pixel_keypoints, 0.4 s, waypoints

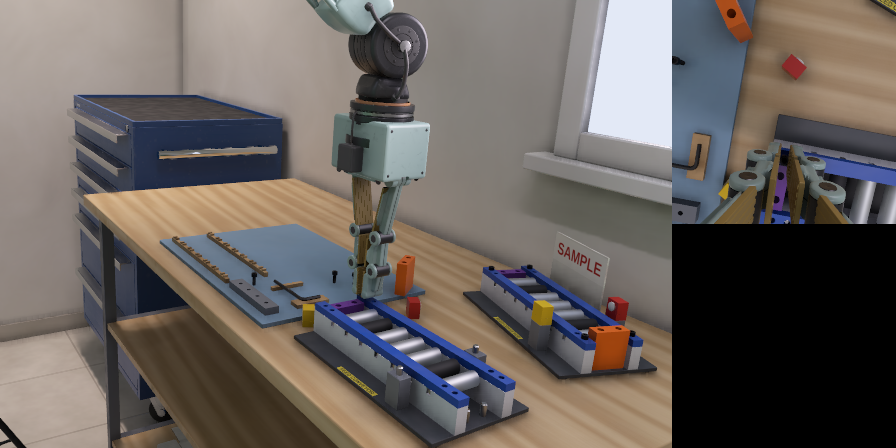R 48 83 991, -6 96 27, 59 25 -76, 8. Base. Camera 429, 6 -96 -27

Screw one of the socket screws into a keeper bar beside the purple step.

R536465500522575506539589493 B500500500
